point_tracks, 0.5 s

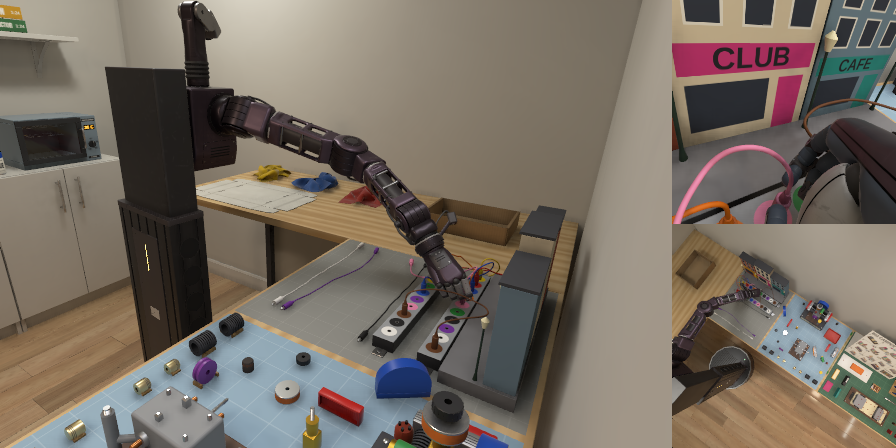R 276 154 876, 46 80 39, 15 36 -92, 8, tips 14 24 90, 15 54 91, 6 36 62, -8 34 55, -18 33 49. Base. Camera 490, 3 -94 -35
0: (443.5, 251.5, 0.829)
1: (460.4, 291.2, 0.889)
2: (466.2, 298.0, 0.863)
3: (0.014, 0.024, 0.090)
4: (0.015, 0.054, 0.091)
5: (0.006, 0.036, 0.062)
6: (-0.008, 0.034, 0.055)
7: (-0.018, 0.033, 0.049)
base: (0.000, 0.000, 0.000)

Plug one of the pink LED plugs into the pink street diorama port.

0: (456.8, 243.9, 0.824)
1: (458.6, 289.2, 0.885)
2: (465.8, 295.4, 0.861)
3: (0.014, 0.025, 0.090)
4: (0.014, 0.054, 0.091)
